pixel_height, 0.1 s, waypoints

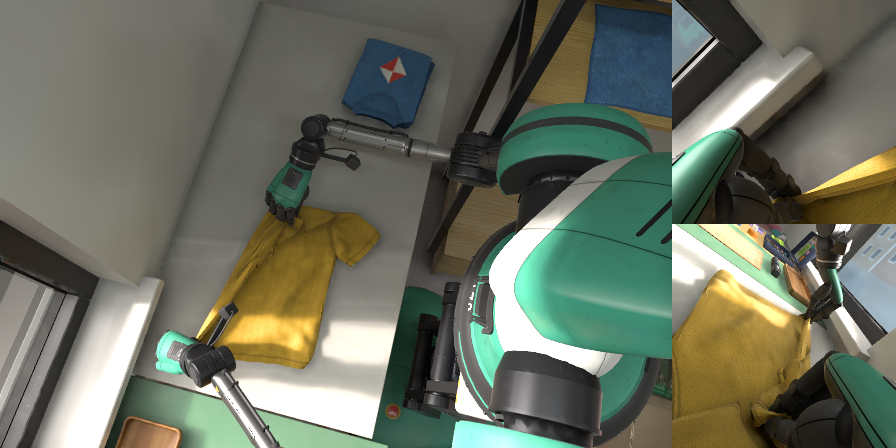R -102 1168 426, -13 96 -23, -47 -26 -84, 0, tips 19 42 124, 22 57 127, 4 47 125, -13 47 122, -28 49 109. L -309 1172 133, -1 100 0, 94 1 -35, 0, tips 15 -37 125, 22 -51 126, 6 -51 126, -13 -47 122, -27 -49 110. Base. Camera 1199, 0 94 33, 100 0 0

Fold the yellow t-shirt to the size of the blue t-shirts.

R290216031499500500500t503544471i496467483m502489493r500500500l500500500 L186347052502496505500t506453470i496528485m499514492r500499500l499499500 B500500500
